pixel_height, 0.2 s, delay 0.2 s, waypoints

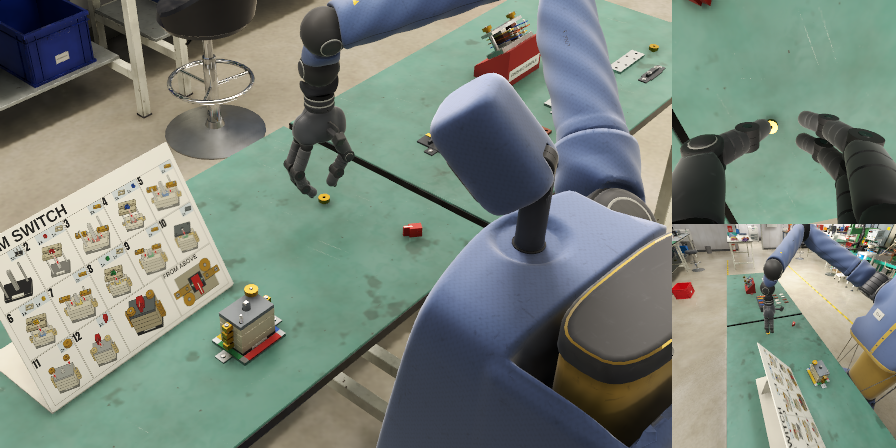R -35 1159 1621, 0 100 -2, -88 -1 -47, 31, tips 0 -28 177, 15 26 178, -15 26 178. Base. Camera 1236, 0 62 79, 100 0 0

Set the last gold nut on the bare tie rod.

R324187038502497500500t500500500i500500500m500500500 B500500500
